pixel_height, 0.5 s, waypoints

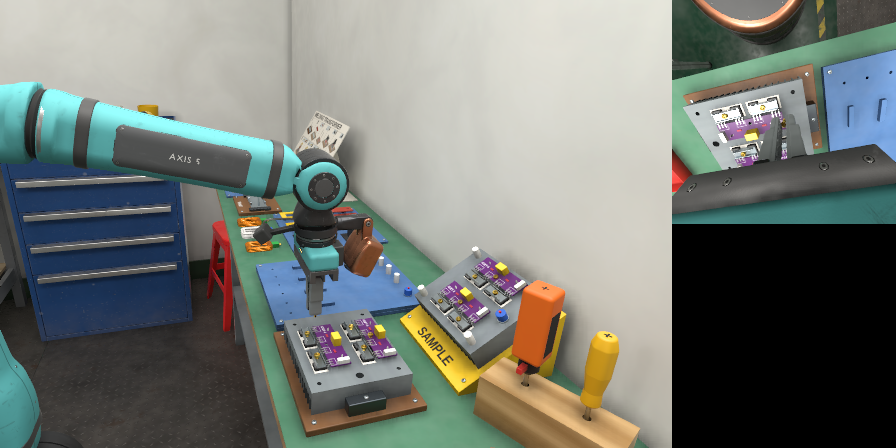R -25 414 691, -1 100 1, -31 -1 95, 8. Base. Camera 497, 1 36 93, 100 -3 0

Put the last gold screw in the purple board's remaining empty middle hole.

R325328072499500499492 B500500500
